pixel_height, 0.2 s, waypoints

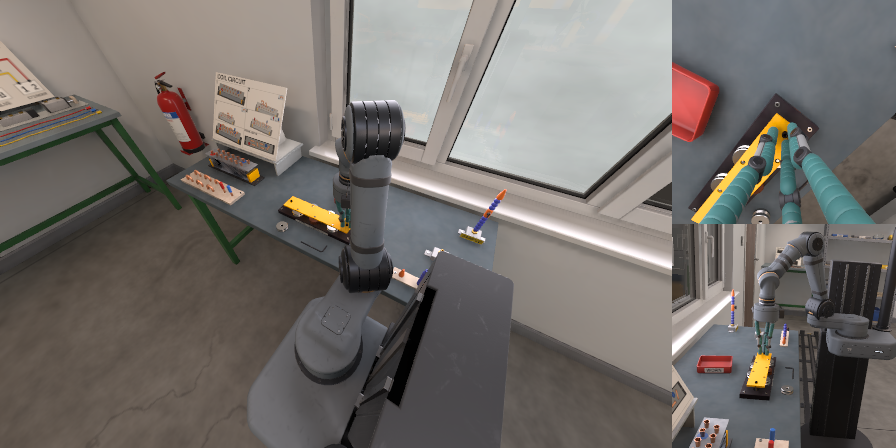R 40 614 541, 0 100 1, 78 1 -63, 19. Base. Head -59 49. Camera 670, 0 75 66, 100 0 0

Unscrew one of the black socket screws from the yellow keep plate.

R346222056500574501500 B499500500 E502500
